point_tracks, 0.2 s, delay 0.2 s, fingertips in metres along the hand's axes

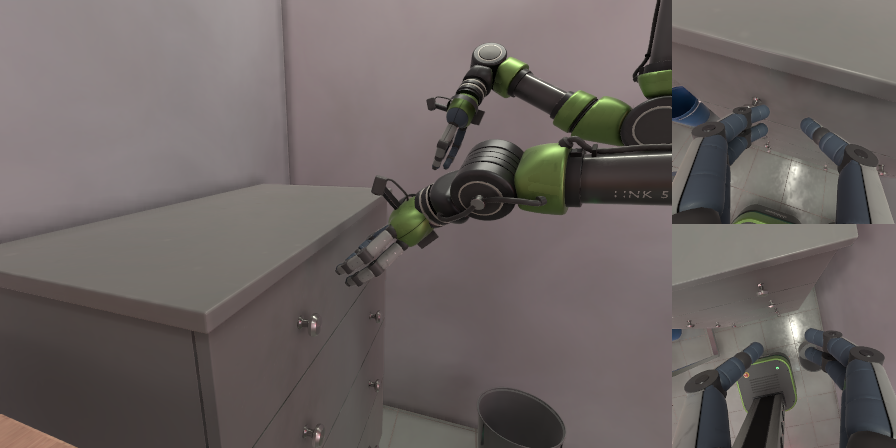R 245 -146 809, -28 88 39, 48 -22 85, 45, tips 0 -32 145, 12 31 147, -12 31 147. L 24 66 537, -75 61 26, 14 -24 96, 35, tips 0 27 146, 12 -24 147, -12 -25 147. Base. Camera 328, -2 -97 -24
0: (461.2, 109.6, 0.762)
1: (436.2, 161.8, 0.781)
2: (442.4, 159.9, 0.837)
3 thumb: (0.000, -0.032, 0.145)
4 index: (0.012, 0.031, 0.147)
5 middle: (-0.012, 0.031, 0.147)
10: (413.1, 218.2, 0.505)
11: (352.3, 259.1, 0.563)
12: (348.9, 271.8, 0.510)
13 thumb: (0.000, 0.027, 0.146)
14 index: (0.012, -0.024, 0.147)
15 middle: (-0.012, -0.025, 0.147)
base: (0.000, 0.000, 0.000)

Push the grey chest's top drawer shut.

0: (461.3, 109.5, 0.762)
1: (436.2, 161.8, 0.781)
2: (442.5, 159.9, 0.837)
5 middle: (-0.012, 0.030, 0.147)
10: (449.4, 183.6, 0.463)
11: (389.5, 239.9, 0.527)
12: (388.1, 252.4, 0.469)
13 thumb: (0.000, 0.030, 0.146)
14 index: (0.012, -0.028, 0.147)
15 middle: (-0.012, -0.028, 0.147)
